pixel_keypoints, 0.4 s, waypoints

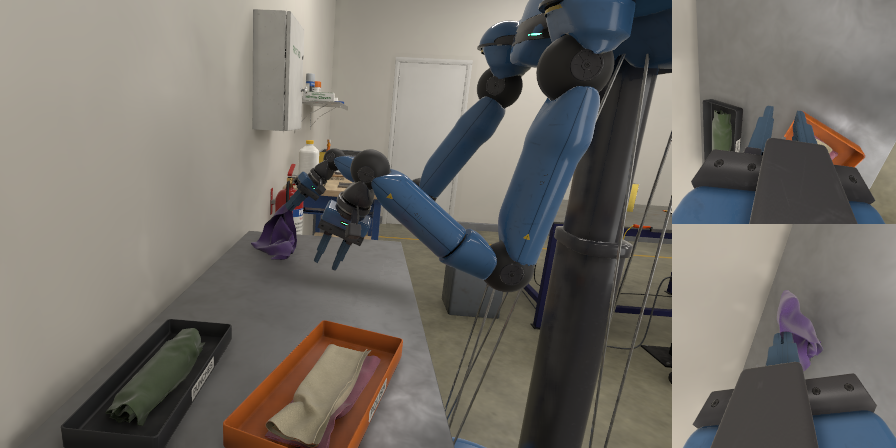R -159 -63 1477, -69 69 23, 64 43 63, 2. L -18 75 911, -37 80 46, 91 41 3, 30. Base. Camera 469, 5 -97 -24

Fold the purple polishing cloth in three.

R479422476454457478456460475 L508484494497555504474538503 B500500500
